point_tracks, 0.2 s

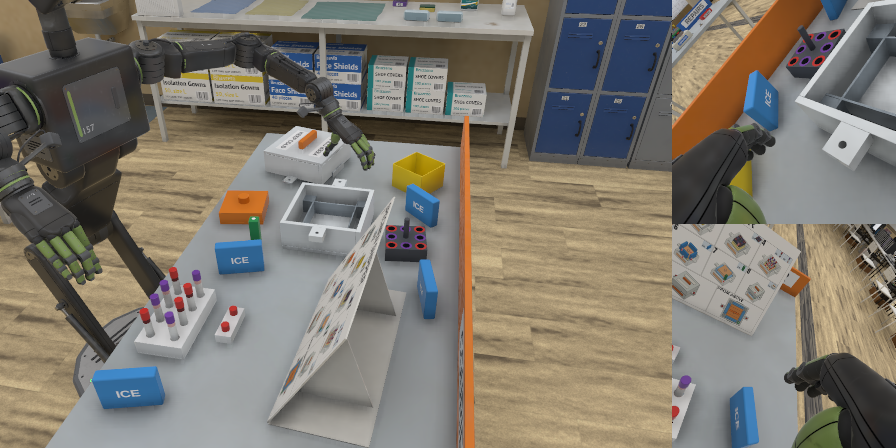R -458 60 927, 2 82 57, 86 28 -42, 96, tips 15 -12 123, 21 106 124, 4 106 125, -13 107 122, -28 104 102. L 29 -185 1605, 1 82 57, -80 -33 50, 96, tips 15 27 114, 21 -121 114, 4 -121 116, -13 -122 112, -28 -116 93. Base. Camera 865, -1 -82 -57
0: (47.4, 199.4, 0.858)
1: (48.3, 248.0, 0.951)
2: (92.6, 268.5, 0.903)
3: (0.015, -0.012, 0.123)
4: (0.021, 0.106, 0.124)
5: (0.004, 0.106, 0.125)
6: (-0.013, 0.107, 0.122)
7: (-0.028, 0.104, 0.102)
10: (344.6, 123.8, 1.537)
11: (329.3, 155.9, 1.634)
12: (360.8, 166.4, 1.576)
13: (0.015, 0.027, 0.114)
14: (0.021, -0.121, 0.114)
15: (0.004, -0.121, 0.116)
16: (-0.013, -0.122, 0.112)
17: (-0.028, -0.116, 0.093)
base: (0.000, 0.000, 0.000)

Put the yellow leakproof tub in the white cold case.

0: (47.3, 199.1, 0.858)
1: (48.3, 247.8, 0.952)
2: (92.5, 268.2, 0.903)
10: (344.5, 123.8, 1.537)
11: (329.1, 155.9, 1.634)
12: (360.7, 166.4, 1.576)
13: (0.015, 0.028, 0.114)
16: (-0.013, -0.123, 0.112)
17: (-0.028, -0.118, 0.091)
base: (0.009, 0.026, -0.018)
